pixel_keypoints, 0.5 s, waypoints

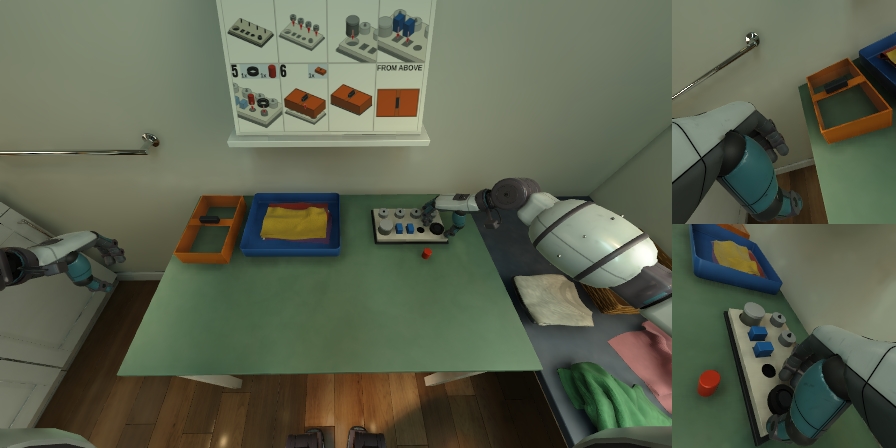R 344 9 815, -3 62 79, -73 -55 40, 52, tips 22 21 153, 30 93 154, 6 93 154. L -549 115 584, 1 62 78, 26 75 -60, 56, tips 22 -19 154, 30 -96 155, 6 -96 155. Base. Head 0 52. Camera 692, 0 -61 -79

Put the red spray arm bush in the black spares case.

R617458453610505460594489459t500501500i500500500m500500500 L232528500t500500500i500500500m500501500 B500500500
